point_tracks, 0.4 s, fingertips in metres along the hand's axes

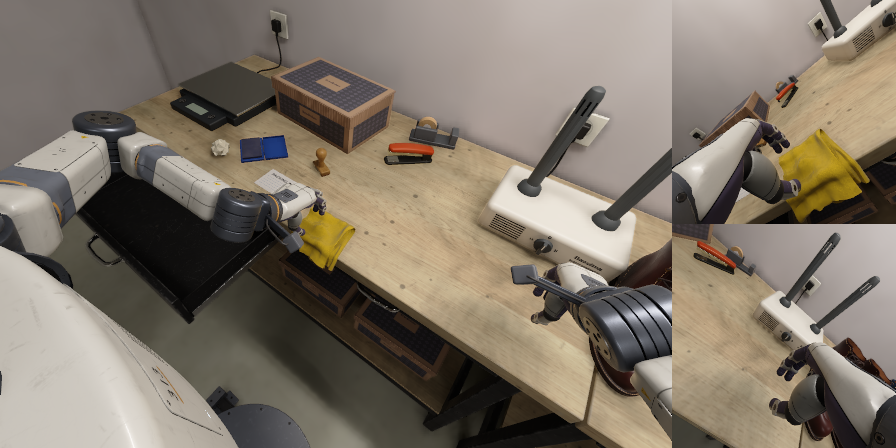R 346 136 522, 1 57 82, 55 -69 47, 34, tips 15 22 125, 24 71 125, 6 71 125, -10 40 66, -21 39 60. L -59 -9 704, 16 41 90, -59 77 -25, 48, tips 15 -15 125, 24 -79 125, 6 -78 125, -10 -40 66, -21 -39 59. Base. Camera 1510, 3 -64 -77
0: (587.1, 272.4, 0.424)
1: (536.8, 317.3, 0.509)
2: (544.3, 291.4, 0.535)
3 thumb: (0.015, 0.022, 0.125)
4 index: (0.024, 0.071, 0.125)
5 middle: (0.006, 0.071, 0.125)
6 ring: (-0.010, 0.040, 0.066)
7 little: (-0.021, 0.039, 0.060)
10: (294.2, 192.9, 0.596)
11: (299.7, 230.7, 0.695)
12: (317.9, 207.7, 0.712)
13 thumb: (0.015, -0.015, 0.125)
14 index: (0.024, -0.079, 0.125)
15 middle: (0.006, -0.078, 0.125)
16 ring: (-0.010, -0.040, 0.066)
17 little: (-0.021, -0.039, 0.059)
base: (0.000, 0.000, 0.000)

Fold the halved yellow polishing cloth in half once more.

0: (587.2, 272.4, 0.424)
1: (536.8, 317.2, 0.509)
2: (544.2, 291.4, 0.534)
3 thumb: (0.015, 0.023, 0.125)
6 ring: (-0.010, 0.040, 0.065)
10: (319.6, 179.7, 0.632)
11: (311.5, 225.9, 0.710)
12: (329.8, 208.1, 0.744)
13 thumb: (0.015, -0.015, 0.124)
15 middle: (0.006, -0.078, 0.126)
